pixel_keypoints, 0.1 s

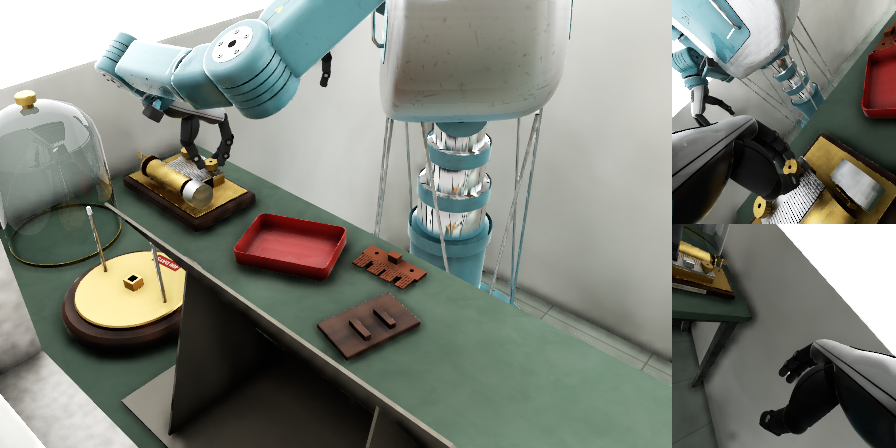R -60 -299 1346, 1 82 57, -97 -12 19, 55, tips 15 12 124, 21 82 126, 4 82 125. L -218 -111 1122, 1 82 58, -81 34 -47, 16, tips 14 -31 124, 23 -62 125, 7 -61 124. Base. Camera 617, -1 -82 -57

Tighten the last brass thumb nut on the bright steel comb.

R468197500490285499452281500t500499500i500501500m500500500 L366306499369404505380402493t503483495i499509497m500505499 B500500500
